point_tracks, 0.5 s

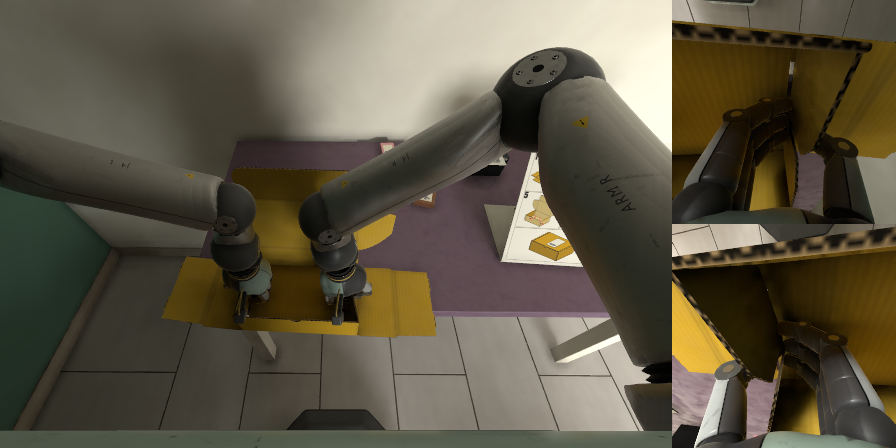R 29 162 686, 14 54 83, -99 4 14, 0, tips 0 -7 141, 23 1 143, 0 5 144, -23 3 144. L -188 150 688, -12 48 87, -99 -11 -8, 0, tips 0 14 143, 23 0 143, 0 -1 145, -23 0 145. Base. Head 0 52. Camera 660, 0 -61 -79
0: (341.4, 273.3, 0.586)
1: (352.3, 294.4, 0.685)
2: (343.5, 294.5, 0.687)
3: (0.000, -0.007, 0.141)
4: (0.023, 0.001, 0.143)
5: (0.000, 0.005, 0.144)
6: (-0.023, 0.003, 0.144)
10: (244.9, 270.8, 0.584)
11: (247.7, 288.6, 0.687)
12: (256.6, 289.4, 0.689)
13: (0.000, 0.014, 0.143)
14: (0.023, 0.000, 0.143)
15: (0.000, -0.001, 0.145)
16: (-0.023, 0.000, 0.145)
base: (0.000, 0.000, 0.000)
head: (0.000, 0.909)

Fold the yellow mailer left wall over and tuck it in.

0: (342.4, 276.0, 0.591)
1: (353.3, 295.7, 0.690)
2: (344.6, 295.8, 0.693)
3: (0.000, 0.007, 0.133)
4: (0.023, -0.007, 0.140)
5: (0.000, -0.004, 0.140)
6: (-0.023, -0.005, 0.141)
10: (244.3, 270.4, 0.583)
11: (246.6, 288.3, 0.686)
12: (256.5, 289.2, 0.688)
13: (0.000, 0.018, 0.143)
14: (0.023, -0.004, 0.143)
15: (0.000, -0.005, 0.145)
16: (-0.023, -0.005, 0.146)
